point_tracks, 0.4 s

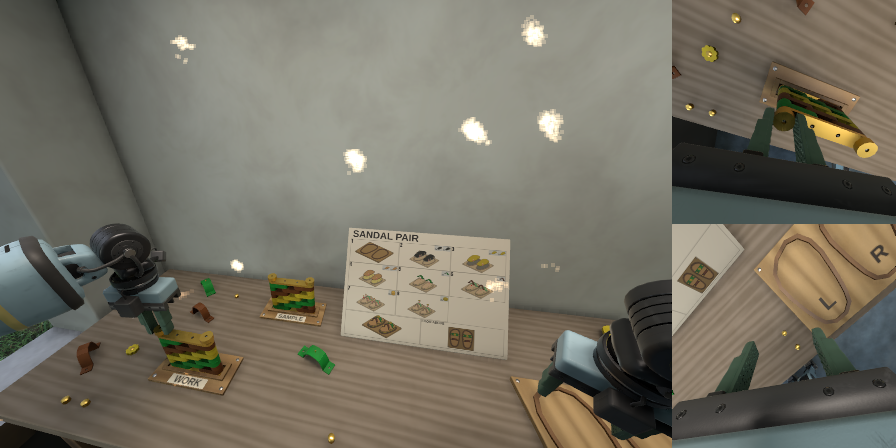R 348 259 319, 17 78 60, 76 28 -59, 66. L -388 227 494, 0 90 43, 100 1 -3, 25. Base. Camera 550, 0 -90 -43
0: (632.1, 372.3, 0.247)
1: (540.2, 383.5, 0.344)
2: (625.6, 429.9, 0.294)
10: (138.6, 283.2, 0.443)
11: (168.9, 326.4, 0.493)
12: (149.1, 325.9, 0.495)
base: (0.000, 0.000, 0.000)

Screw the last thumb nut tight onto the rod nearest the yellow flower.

0: (632.3, 372.4, 0.247)
1: (540.3, 383.5, 0.344)
2: (625.8, 429.9, 0.294)
10: (138.6, 283.1, 0.443)
11: (159.3, 329.2, 0.487)
12: (158.7, 323.1, 0.501)
